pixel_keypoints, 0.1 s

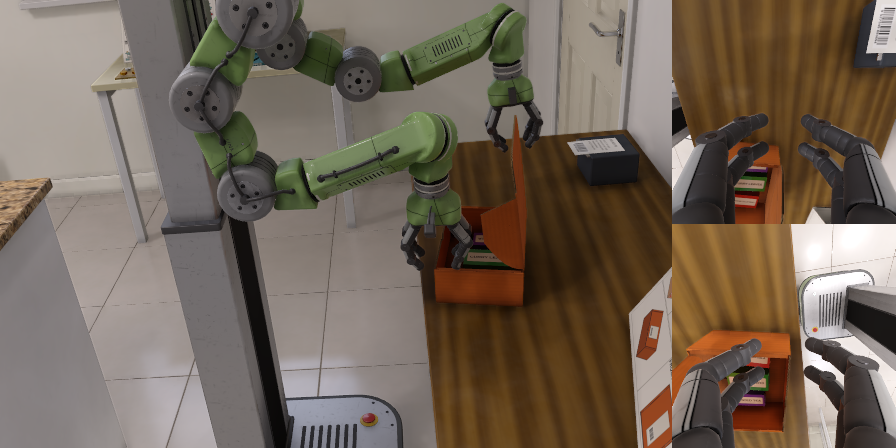R 184 58 1357, 15 78 60, -98 3 20, 48, tips 18 -32 147, 18 32 147, -18 32 146, -18 -32 147. L 390 -182 1635, 21 86 47, 98 -15 -16, 36, tips 19 26 147, 18 -26 147, -18 -26 147, -18 25 146. Base. Camera 849, -11 -87 -49

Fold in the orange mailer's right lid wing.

R598481486623564481582563486t500500500i500501500m500501500r500499500 L671298500692371500663378500t500500500i500500500m500500500r500500500
